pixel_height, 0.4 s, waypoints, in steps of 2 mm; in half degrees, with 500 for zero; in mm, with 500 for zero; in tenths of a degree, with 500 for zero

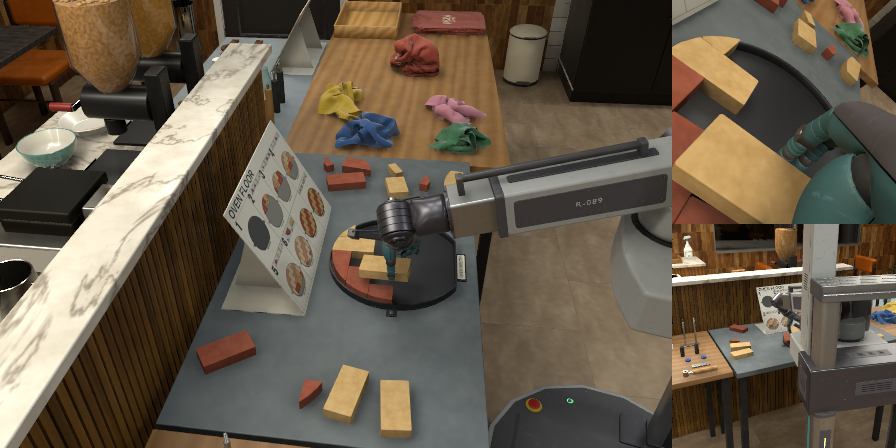R 113 873 1027, 1 100 -2, 24 1 97, 49, tips 15 15 122, 24 79 123, 7 79 123, -8 28 64, -16 31 56. Base. Camera 1745, -1 59 81, 100 2 0

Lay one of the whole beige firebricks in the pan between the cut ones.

R381248433502490501486t503534489i498483498m499479494r500500498l500500502 B500500500
